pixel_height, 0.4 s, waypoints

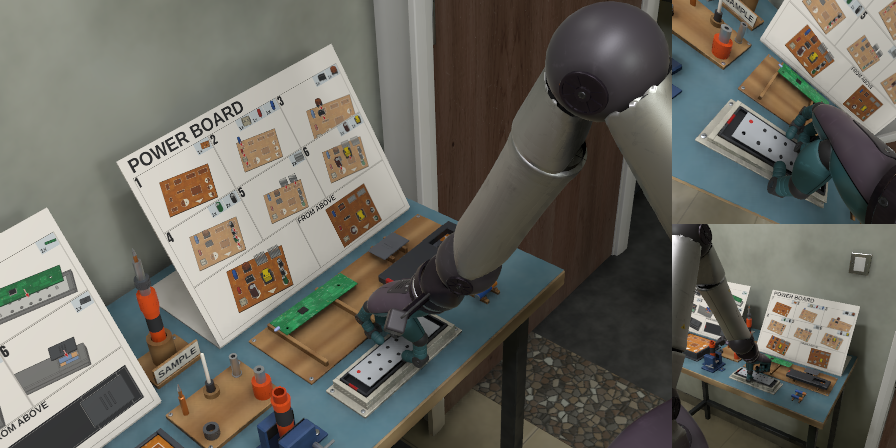R -5 885 865, -1 100 -2, -73 0 69, 21, tips 17 21 107, 17 70 107, 6 44 69, -10 41 62, -21 40 56. Camera 903, -6 60 80, 100 9 0

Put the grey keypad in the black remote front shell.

R393352018500500500504t499496500i500503500m500500501r500500500l500500500
